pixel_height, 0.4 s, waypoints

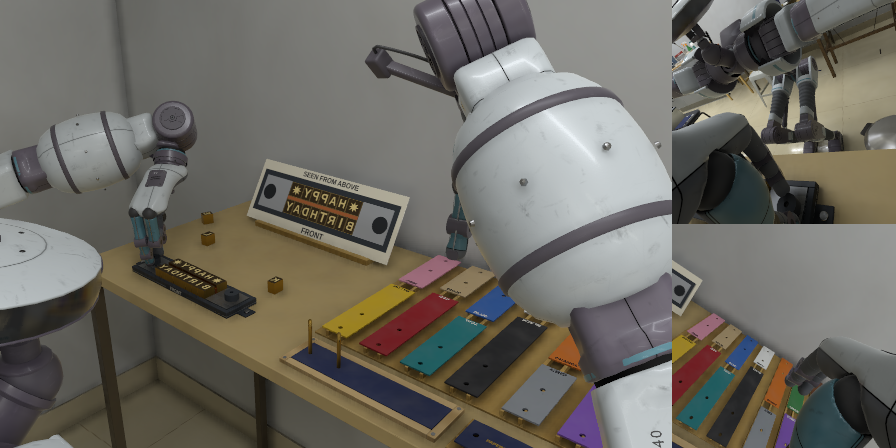R 176 275 670, 0 100 0, 64 0 77, 119, tips 21 -14 152, 30 130 154, 6 130 155. L -348 526 1127, 0 100 -4, 9 4 100, 8, tips 21 -39 153, 23 -79 155, 9 -56 78. Base. Camera 562, 0 38 92, 100 -1 0

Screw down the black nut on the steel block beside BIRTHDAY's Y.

R488224287t500500500 L153250038500500498502t500502500i500499500m500500500 B500500500
